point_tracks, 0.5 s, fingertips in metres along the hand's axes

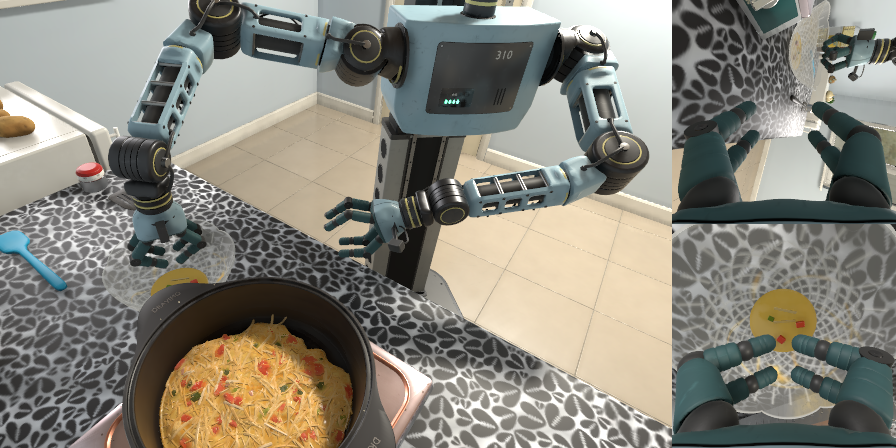R -307 70 765, -4 77 64, 90 -26 36, 13, tips 19 -15 109, 19 15 109, -19 15 109, -19 -14 109. L 5 20 816, -93 28 24, -37 -72 -58, 57, tips 19 37 131, 19 -37 131, -19 -37 131, -19 37 131. Camera 635, 4 -77 -63
0: (156.0, 210.0, 0.689)
1: (162.4, 263.0, 0.759)
2: (180.7, 257.9, 0.771)
3 thumb: (0.019, -0.015, 0.109)
4 index: (0.019, 0.015, 0.109)
5 middle: (-0.019, 0.015, 0.109)
6 ring: (-0.019, -0.014, 0.109)
10: (395.3, 216.1, 0.786)
11: (330.3, 218.9, 0.793)
12: (344.3, 246.2, 0.838)
13 thumb: (0.019, 0.037, 0.131)
14 index: (0.019, -0.037, 0.131)
15 middle: (-0.019, -0.037, 0.131)
16 ring: (-0.019, 0.037, 0.131)

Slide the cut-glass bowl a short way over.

0: (180.7, 232.0, 0.736)
1: (183.8, 279.8, 0.807)
2: (200.8, 274.9, 0.819)
6 ring: (-0.019, -0.015, 0.109)
10: (395.3, 216.1, 0.787)
11: (330.3, 218.8, 0.793)
12: (344.4, 246.2, 0.839)
